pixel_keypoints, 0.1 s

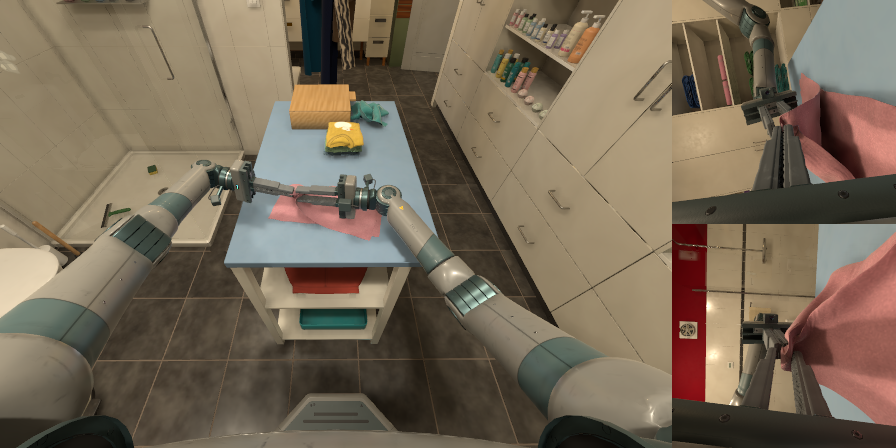R -105 -90 778, -98 -9 17, 5 72 70, 22. L -140 -99 783, 98 20 2, -14 62 77, 2. Base. Head 0 50. Camera 638, 0 -64 -77

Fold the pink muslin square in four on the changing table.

R504458497464446498466462498 L414438499453453496453448505 B500500500 E499500
